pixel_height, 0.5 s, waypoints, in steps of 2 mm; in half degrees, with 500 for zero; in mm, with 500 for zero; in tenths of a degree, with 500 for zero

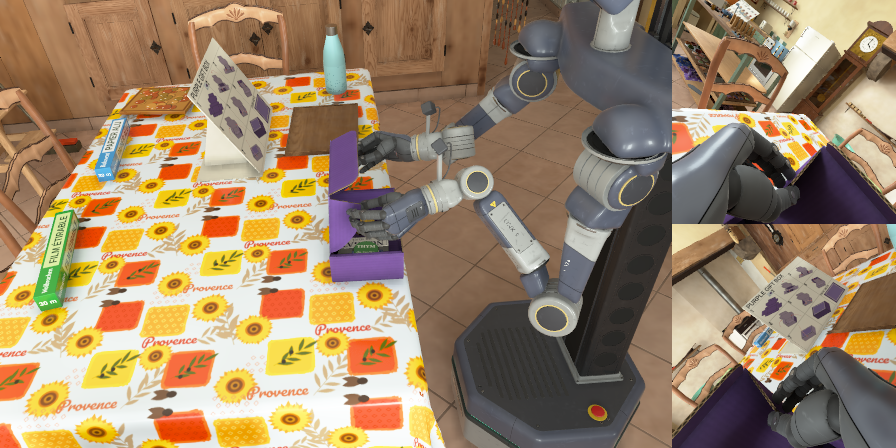R -12 656 1054, -88 25 -39, -41 1 91, 7, tips 16 35 125, 21 58 126, 3 57 127, -12 55 121, -27 50 109. L -13 656 860, -88 25 41, 43 0 91, 5, tips 16 -37 125, 21 -57 126, 4 -57 126, -12 -55 121, -28 -51 109. Base. Camera 1593, -5 62 78, 100 8 0

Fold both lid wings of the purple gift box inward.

R361165461501498499493t497511496i499489496m501490496r500500500l500500500 L363213461500501499495t497489496i500510497m500506497l500499500 B500500500
